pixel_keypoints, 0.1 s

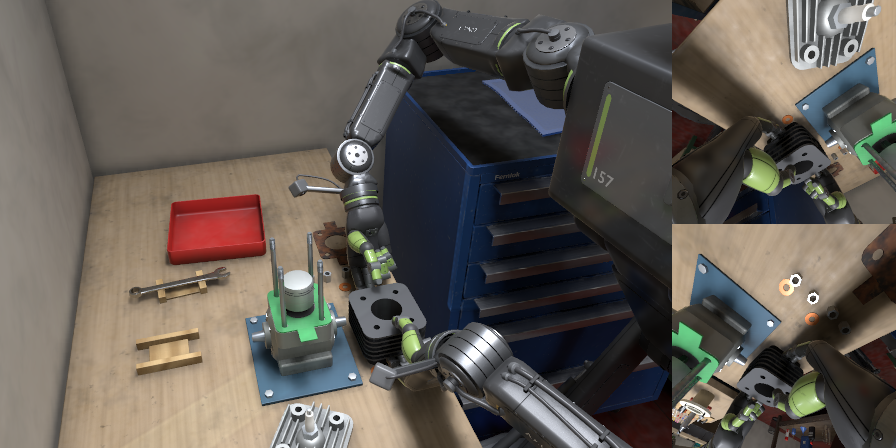R 64 98 967, 28 64 -72, -3 75 66, 57, tips 16 32 122, 24 104 125, 7 103 126, -10 43 56, -22 42 51. L 91 157 885, -27 -45 85, -3 -88 -48, 56, tips 16 -32 122, 24 -103 125, 6 -102 126, -10 -43 56, -22 -42 51. Base. Camera 706, 0 -82 -57

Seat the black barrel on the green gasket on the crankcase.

R517517499540571505538608492t501512496i499488503m499488500r500500500l500500500 L594740500561633504561678494t501488496i499511503m500512500r500500500l501500500 B500500500
